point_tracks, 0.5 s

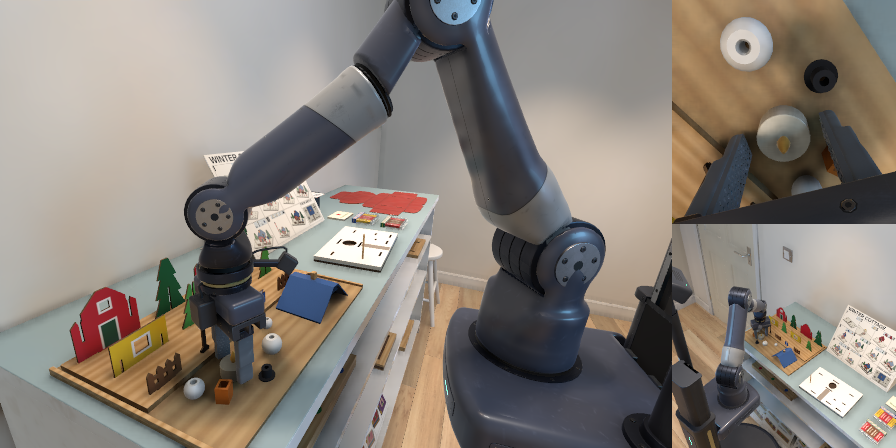R -147 194 462, -3 95 30, 69 23 -68, 55. Base. Camera 356, 3 -95 -30
0: (226.0, 283.3, 0.426)
1: (220.1, 346.0, 0.488)
2: (245.4, 373.5, 0.437)
base: (0.000, 0.000, 0.000)

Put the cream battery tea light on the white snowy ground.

0: (226.3, 282.7, 0.427)
1: (228.4, 354.8, 0.470)
2: (235.5, 362.4, 0.456)
